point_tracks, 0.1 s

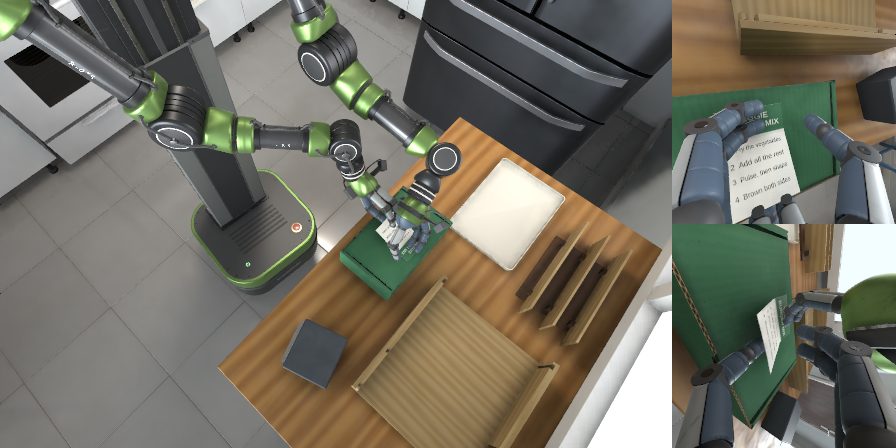R 134 -12 955, 63 75 22, 36 -3 -93, 33, tips 0 -28 146, 12 22 147, -12 22 147. L 173 64 940, -4 80 60, -77 36 -52, 44, tips 0 31 145, 12 -31 146, -12 -29 146. Base. Camera 993, 0 -40 -92
0: (359.0, 181.2, 0.929)
1: (383.4, 218.7, 0.979)
2: (393.9, 217.7, 0.930)
3: (0.000, -0.028, 0.146)
4: (0.012, 0.022, 0.147)
5: (-0.012, 0.022, 0.147)
10: (413.0, 209.2, 0.868)
11: (396.2, 254.3, 0.924)
12: (413.8, 244.1, 0.957)
13: (0.000, 0.031, 0.145)
14: (0.012, -0.031, 0.146)
15: (-0.012, -0.029, 0.146)
base: (0.000, 0.000, 0.000)

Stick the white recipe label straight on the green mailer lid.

0: (357.3, 180.1, 0.931)
1: (382.0, 217.5, 0.980)
2: (391.7, 216.5, 0.934)
3: (0.000, -0.024, 0.145)
10: (412.5, 210.0, 0.873)
11: (394.5, 255.5, 0.926)
12: (414.1, 244.3, 0.964)
15: (-0.012, -0.044, 0.148)
